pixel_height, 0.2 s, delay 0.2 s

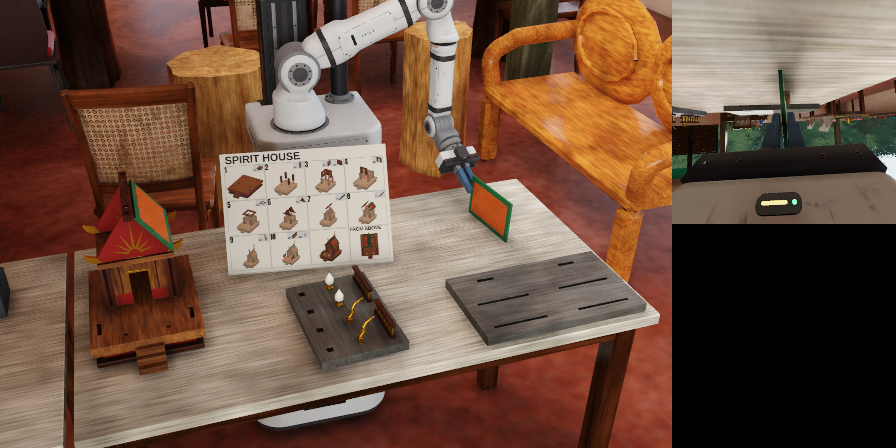R 358 1029 1863, 34 50 -80, 91 4 41, 9. Base. Camera 1105, -1 52 85, 100 2 0

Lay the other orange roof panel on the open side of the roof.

R470186077500500500501 B500500500
